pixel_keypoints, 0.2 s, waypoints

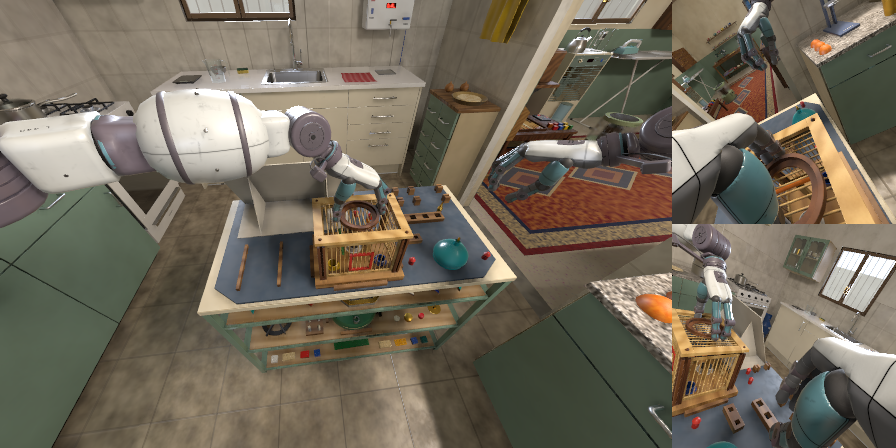R 428 -87 569, -30 61 74, -65 -69 31, 26, tips 21 35 153, 30 81 155, 6 82 155. L 61 -33 600, 2 71 71, -96 21 -18, 107, tips 21 4 154, 30 -122 155, 5 -126 155. Base. Head -14 46. Camera 629, 0 -70 -72

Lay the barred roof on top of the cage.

R713388500t500500500i500500499m500499500 L524427512502490513540477508t500487501i500507501m500506501 B500500500
